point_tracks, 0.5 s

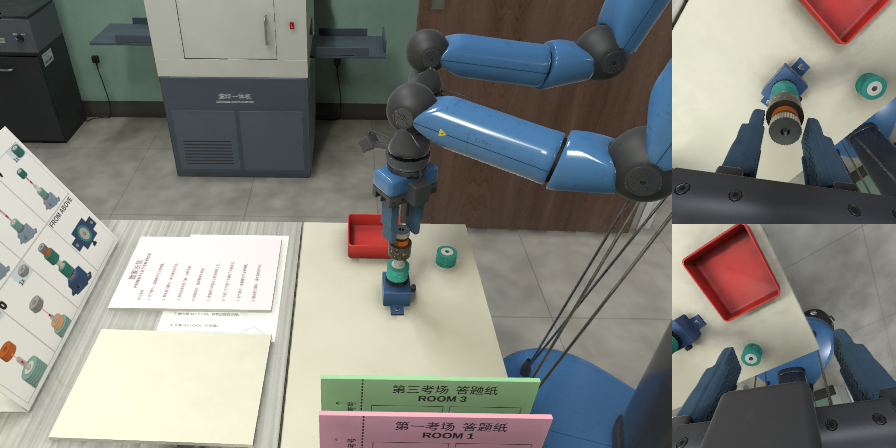R 160 -124 1130, 0 80 60, 30 -57 77, 94. L 112 9 973, 0 80 60, 86 -30 41, 38. Base. Camera 746, 0 -80 -60
0: (420.9, 104.7, 1.058)
1: (409.5, 175.1, 1.086)
2: (420.5, 147.2, 1.174)
10: (405.5, 167.8, 0.901)
11: (413.9, 222.8, 0.985)
12: (386.3, 233.3, 0.961)
base: (0.000, 0.000, 0.000)

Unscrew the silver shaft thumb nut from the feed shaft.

0: (420.9, 104.7, 1.058)
1: (409.5, 175.0, 1.086)
2: (420.6, 147.2, 1.174)
10: (405.9, 168.1, 0.902)
11: (416.1, 233.9, 0.961)
12: (385.6, 223.0, 0.986)
